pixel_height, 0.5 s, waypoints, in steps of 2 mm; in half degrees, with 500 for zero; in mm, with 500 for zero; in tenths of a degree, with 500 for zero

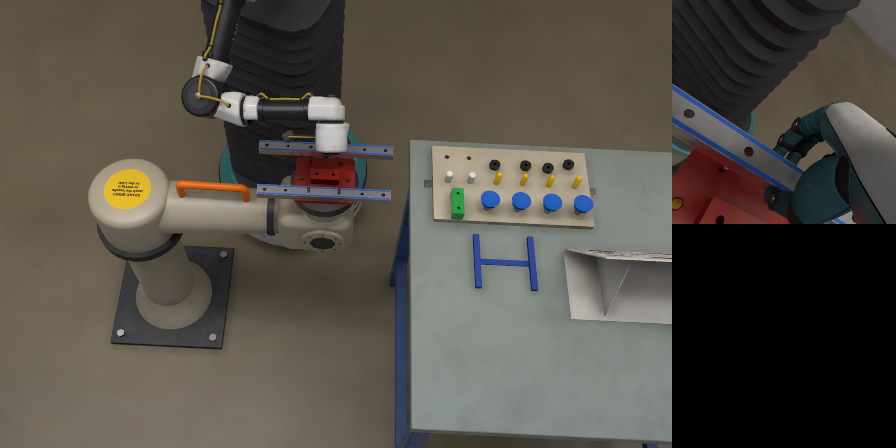R 10 1579 1071, 0 100 0, 4 0 100, 24, tips 14 28 124, 23 67 125, 6 67 125, -10 43 56, -22 41 51. Base. Camera 2524, 2 88 47, 100 -2 0

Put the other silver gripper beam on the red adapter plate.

R325149470499499501485t502534485i498482494m500481492r500500500l500500500 B500500500
